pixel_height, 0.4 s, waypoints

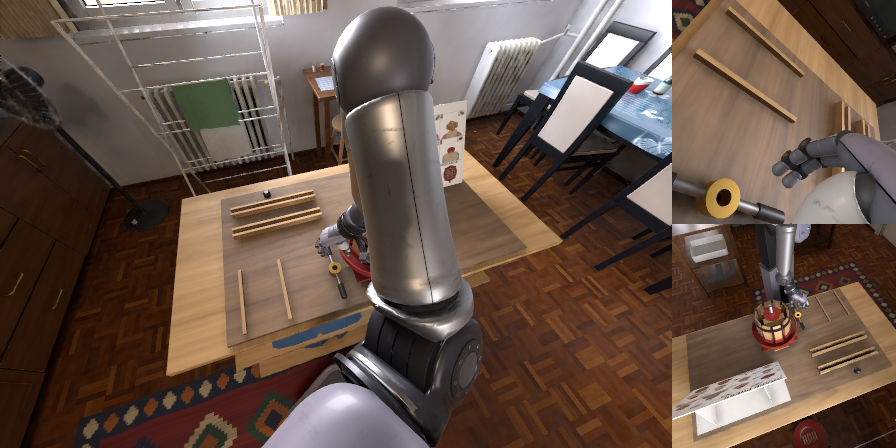R -1 563 324, 17 98 4, -98 16 14, 46, tips 12 10 105, 20 69 105, 5 69 106, -9 34 56. Base. Head -46 53. Camera 684, 0 80 60, 100 0 0

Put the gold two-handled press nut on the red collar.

R334264060517510516501t500501500i500500500m500500500r500500500 B500500500
